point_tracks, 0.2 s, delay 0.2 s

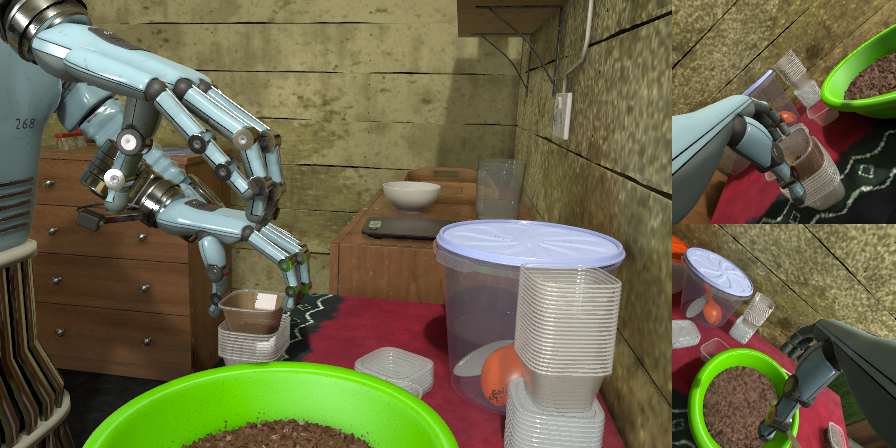R -122 -20 501, -2 98 21, 98 6 -19, 108, tips 16 23 126, 25 155 127, 7 155 127, -11 156 122, -28 156 103. L -99 95 742, 18 97 16, -95 14 27, 84, tips 16 -34 127, 25 -134 127, 6 -134 127, -11 -129 122, -27 -132 106. Camera 350, 2 -98 -21
0: (184.3, 49.4, 0.476)
1: (118.6, 195.0, 0.513)
2: (262.3, 203.3, 0.488)
3: (0.016, 0.023, 0.126)
4: (0.025, 0.155, 0.127)
5: (0.007, 0.155, 0.127)
6: (-0.011, 0.156, 0.122)
7: (-0.028, 0.156, 0.103)
10: (234.3, 205.4, 0.723)
11: (216.8, 304.4, 0.756)
12: (294.0, 295.9, 0.728)
13: (0.016, -0.034, 0.127)
14: (0.025, -0.134, 0.127)
15: (0.006, -0.134, 0.127)
16: (-0.011, -0.129, 0.122)
17: (-0.027, -0.132, 0.106)

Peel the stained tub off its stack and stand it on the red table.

0: (183.8, 48.6, 0.476)
1: (118.2, 194.3, 0.513)
2: (261.9, 202.5, 0.488)
10: (259.1, 171.4, 0.737)
11: (241.5, 270.0, 0.769)
12: (316.7, 260.7, 0.742)
13: (0.016, -0.035, 0.128)
14: (0.025, -0.133, 0.127)
15: (0.006, -0.133, 0.127)
17: (-0.027, -0.133, 0.106)
